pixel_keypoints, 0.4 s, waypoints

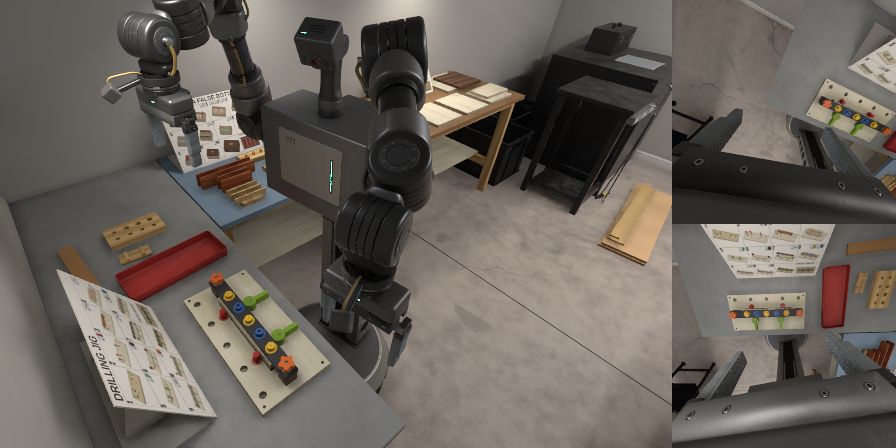R -319 -149 769, -4 77 63, -79 -41 45, 110. L 36 166 580, -4 77 63, -79 -41 46, 110. Base. Camera 948, 4 -77 -63

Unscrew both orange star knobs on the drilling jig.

R327299502361404502323373502 L528582502488629501557698501 B499500541
